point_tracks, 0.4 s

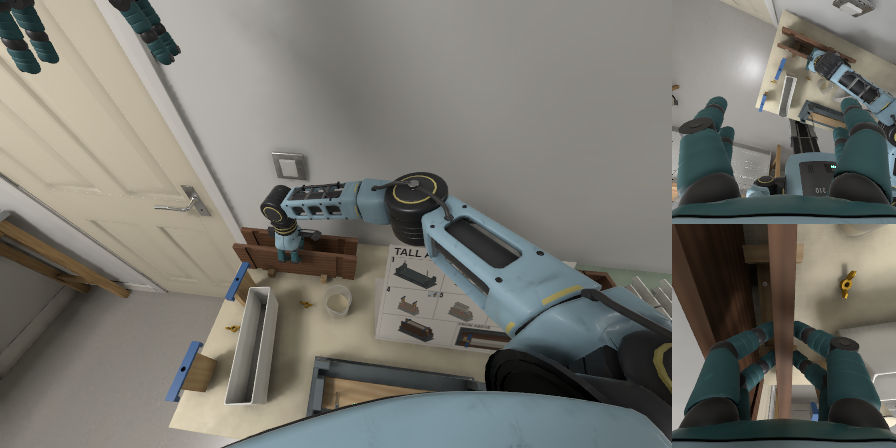R -129 94 688, 0 64 77, -12 77 -63, 9, tips 19 -13 130, 19 13 131, -19 13 130, -19 -13 131. L -266 -198 255, 0 64 77, 97 -18 15, 112, tips 19 66 131, 19 -66 131, -19 -66 131, -19 66 131. Base. Head -13 50. Camera 1573, 0 -64 -77
0: (286.2, 229.8, 0.595)
1: (294.0, 249.7, 0.697)
2: (291.8, 257.8, 0.679)
3: (0.019, -0.013, 0.130)
4: (0.019, 0.013, 0.131)
5: (-0.019, 0.013, 0.130)
6: (-0.019, -0.013, 0.131)
10: (-31.8, -155.3, 0.163)
11: (163.9, 45.6, 0.265)
12: (33.2, 52.8, 0.245)
13: (0.019, 0.066, 0.131)
14: (0.019, -0.066, 0.131)
15: (-0.019, -0.066, 0.131)
16: (-0.019, 0.066, 0.131)
base: (0.000, 0.000, 0.000)
head: (-0.233, 0.876)

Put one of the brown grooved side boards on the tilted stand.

0: (281.7, 212.4, 0.543)
1: (290.4, 238.0, 0.642)
2: (288.7, 243.7, 0.629)
3: (0.019, 0.008, 0.119)
4: (0.019, -0.020, 0.110)
5: (-0.019, -0.019, 0.111)
6: (-0.019, 0.019, 0.111)
10: (-31.8, -155.7, 0.162)
11: (164.0, 45.5, 0.264)
12: (33.2, 52.8, 0.245)
head: (-0.232, 0.874)
